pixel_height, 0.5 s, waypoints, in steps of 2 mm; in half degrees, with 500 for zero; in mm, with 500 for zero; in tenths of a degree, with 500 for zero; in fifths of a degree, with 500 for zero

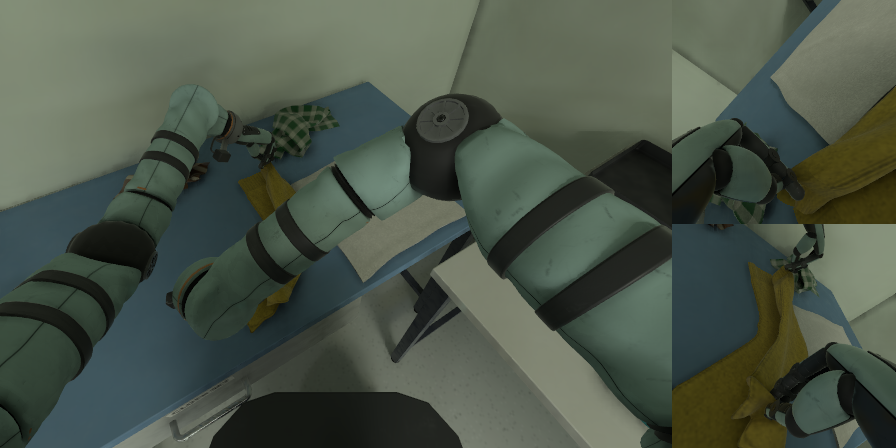R -119 506 228, 1 100 0, 25 0 97, 0, tips 13 35 103, 18 46 105, 7 45 105. L -162 505 524, 1 100 0, -81 1 -59, 0, tips 7 -47 100, 16 -26 97, 2 -49 109. Base. Head 0 48. Camera 1365, 0 82 57, 100 0 0

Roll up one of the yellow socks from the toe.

R254292411500500501500t505534478i498475486m496487493 L255176411500500500501t511474482i498511492m503523487 B500500500
